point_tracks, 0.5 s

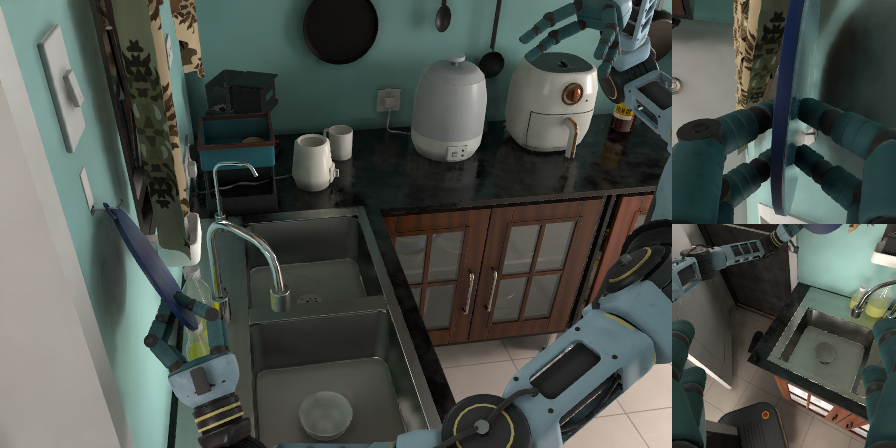R 359 -268 932, -65 74 -15, -60 -39 70, 112, tips 19 -66 131, 19 66 131, -19 66 131, -19 -66 131. L -203 103 780, -37 -90 23, -93 36 -9, 1, tips 18 15 127, 19 -2 128, -19 -3 127, -19 13 127. Camera 1106, 0 -82 -57
0: (608.9, -0.8, 0.950)
1: (602.6, 60.1, 0.886)
2: (529.3, 44.4, 0.978)
3: (0.019, -0.066, 0.131)
4: (0.019, 0.066, 0.131)
5: (-0.019, 0.066, 0.131)
6: (-0.019, -0.066, 0.131)
10: (209.6, 389.6, 0.753)
11: (172.4, 304.3, 0.779)
12: (187.4, 298.4, 0.781)
13: (0.018, 0.015, 0.127)
14: (0.019, -0.002, 0.128)
15: (-0.019, -0.003, 0.127)
16: (-0.019, 0.013, 0.127)

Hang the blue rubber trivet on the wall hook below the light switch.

0: (609.1, -0.8, 0.950)
1: (602.8, 60.1, 0.886)
2: (529.4, 44.3, 0.978)
10: (208.9, 391.0, 0.754)
11: (171.7, 305.7, 0.780)
12: (186.3, 300.0, 0.782)
13: (0.019, 0.003, 0.122)
14: (0.019, 0.017, 0.114)
15: (-0.019, 0.022, 0.109)
16: (-0.019, -0.013, 0.110)
